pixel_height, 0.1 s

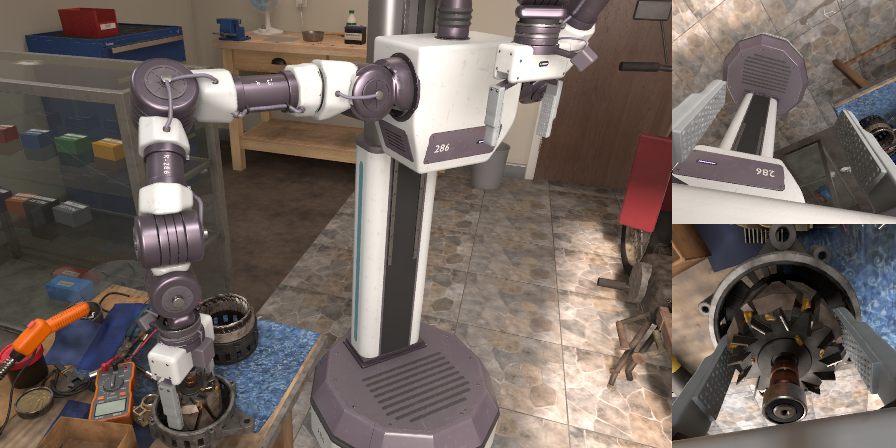R -231 635 588, 0 100 0, 29 -1 96, 87. L 302 239 787, 0 100 0, -90 0 -43, 104. Camera 711, 0 46 89, 100 -1 0

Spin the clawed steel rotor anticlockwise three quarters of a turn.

R190397077499536500494 L517132472500500500500
